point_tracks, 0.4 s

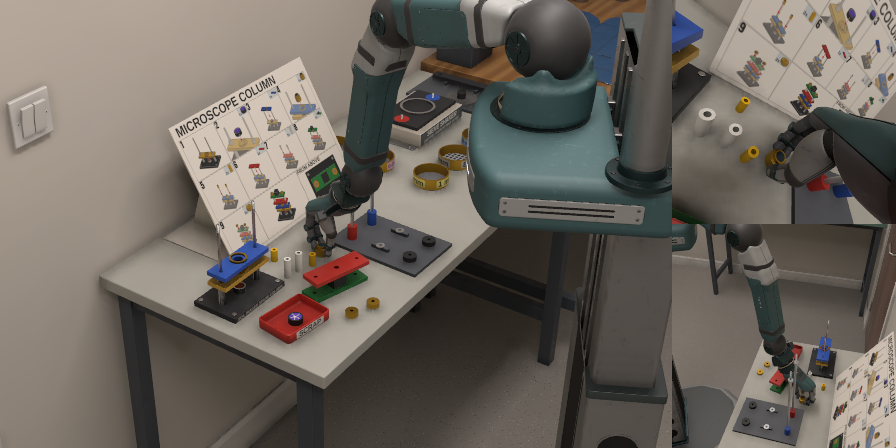R -28 43 2207, 0 85 53, -55 -44 71, 20, tips 15 27 125, 24 62 126, 7 61 126. Base. Camera 1220, 0 -85 -53
0: (320.7, 192.4, 2.143)
1: (326.5, 248.9, 2.192)
2: (315.8, 239.8, 2.221)
3: (0.015, 0.027, 0.125)
4: (0.024, 0.062, 0.126)
5: (0.007, 0.061, 0.126)
base: (0.000, 0.000, 0.000)

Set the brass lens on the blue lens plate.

0: (320.4, 184.7, 2.133)
1: (324.2, 239.8, 2.188)
2: (317.5, 234.2, 2.206)
3: (0.016, 0.036, 0.123)
4: (0.023, 0.059, 0.125)
5: (0.007, 0.058, 0.124)
